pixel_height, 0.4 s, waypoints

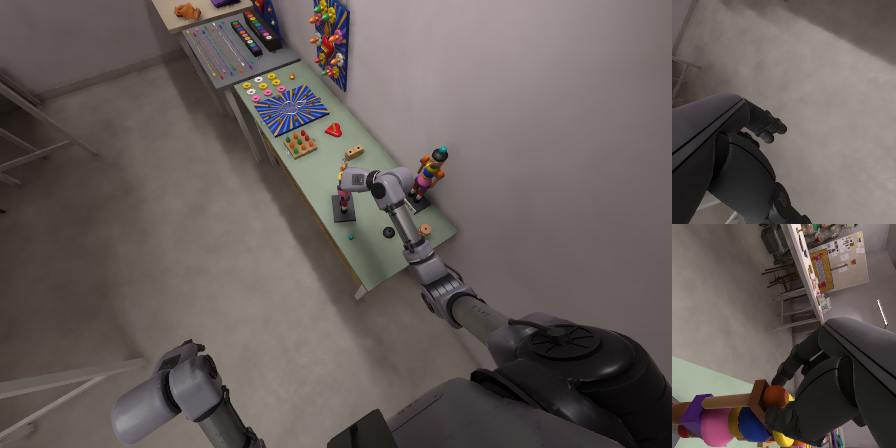R 39 680 458, -15 81 57, -99 -14 -6, 9, tips 15 30 124, 22 62 125, 5 45 63, -12 43 56, -28 40 51. L -345 661 -111, -8 90 -43, 42 -36 -83, 96, tips 15 12 123, 26 -105 124, 5 -106 125, -16 -106 122, -40 -102 103. Base. Head -28 66. Camera 935, 0 91 41, 100 0 0

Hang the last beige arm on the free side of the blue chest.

R346184254499500500503t500497500i500502500m500499500r500500500l501498501 L197372274t500500500 B500500500 E502500
